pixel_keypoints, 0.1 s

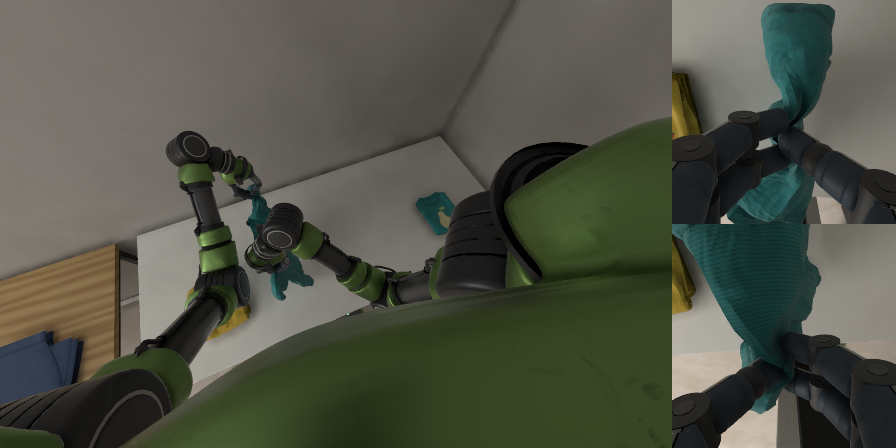R -173 125 651, 0 43 90, 92 -36 17, 0, tips 0 -6 146, 12 6 148, -12 5 146. L -285 -102 745, 0 43 90, 92 -34 17, 0, tips 0 6 145, 12 -6 148, -12 -2 145. Base. Camera 1045, 0 -43 -90

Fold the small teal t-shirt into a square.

R427544499437564500443560500t500527483i500476487m500481489 L399418499417452499411454500t500475485i500523487m500516491 B500501500
